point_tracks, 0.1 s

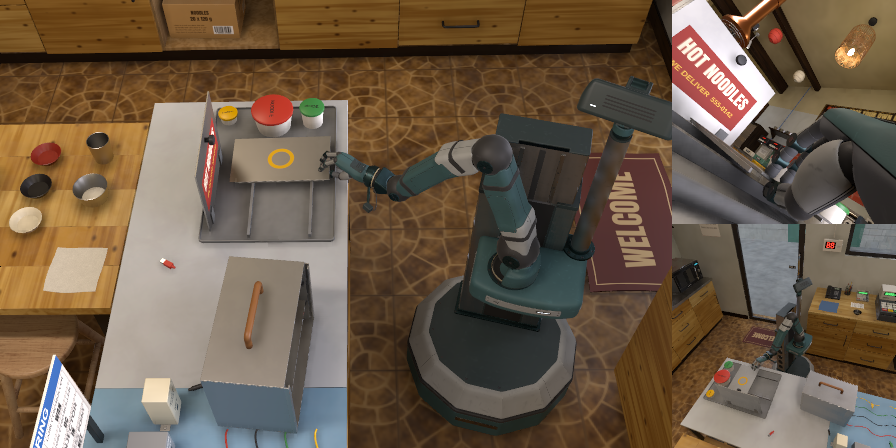R -35 -162 2291, -73 5 69, -50 -73 -47, 4, tips 16 34 123, 24 50 124, 3 55 126. Base. Camera 1775, -3 -60 -80
0: (353.5, 163.1, 2.209)
1: (325.0, 170.3, 2.297)
2: (320.9, 164.2, 2.285)
3: (0.016, 0.034, 0.123)
4: (0.024, 0.050, 0.124)
5: (0.003, 0.055, 0.126)
base: (0.000, 0.000, 0.000)

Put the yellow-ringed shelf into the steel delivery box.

0: (355.9, 162.8, 2.207)
1: (327.1, 169.6, 2.295)
2: (323.7, 164.4, 2.285)
3: (0.020, 0.058, 0.113)
4: (0.019, 0.035, 0.116)
5: (0.005, 0.042, 0.118)
